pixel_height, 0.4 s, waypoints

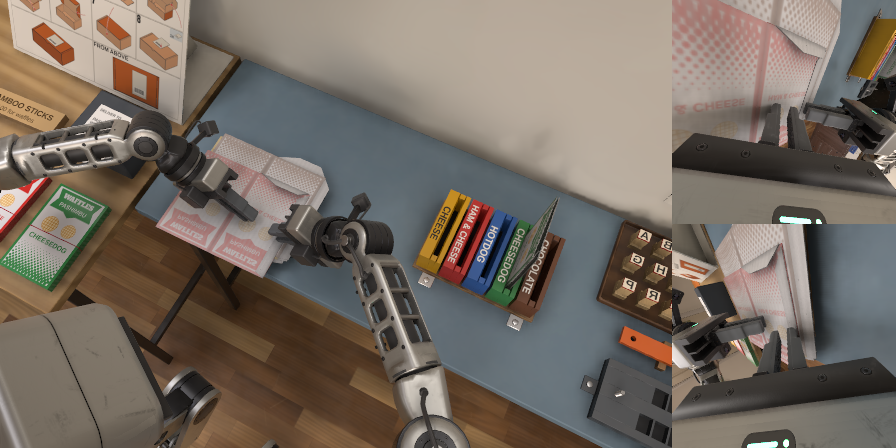R -97 861 371, -67 66 35, 59 75 -29, 10. L -156 863 409, 63 73 -28, 65 -69 -33, 11. Base. Camera 906, 0 91 41, 100 0 0

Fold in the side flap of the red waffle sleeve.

R280240021497499499502 L231205062500500506521 B500500500
